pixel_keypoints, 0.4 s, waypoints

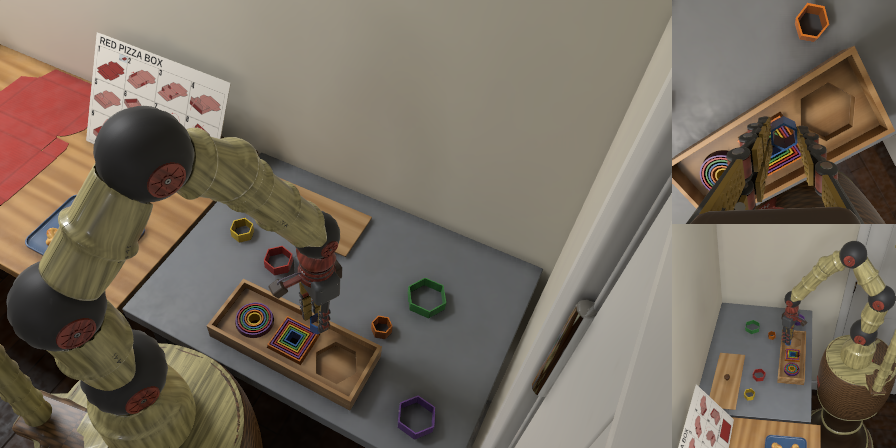R -37 190 1312, -1 62 78, 52 67 -53, 29. Base. Camera 1253, 0 -63 -78

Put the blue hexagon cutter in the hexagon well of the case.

R500632483495667483506691484 B500500500
